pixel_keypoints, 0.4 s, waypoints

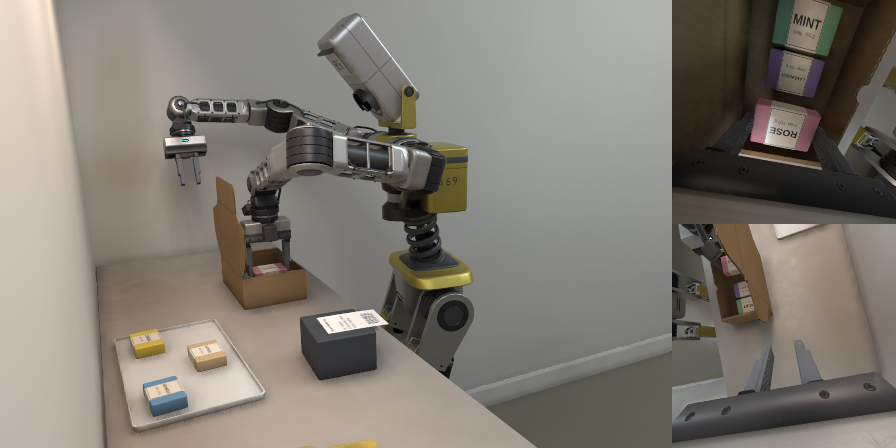R -398 -120 1554, 20 96 -17, -92 13 -37, 30. L -164 107 1374, 4 97 23, 92 -12 37, 79. Base. Camera 1371, -4 -97 -23

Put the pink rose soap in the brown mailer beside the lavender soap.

R348372500 L430521507450588506415597509 B500500500
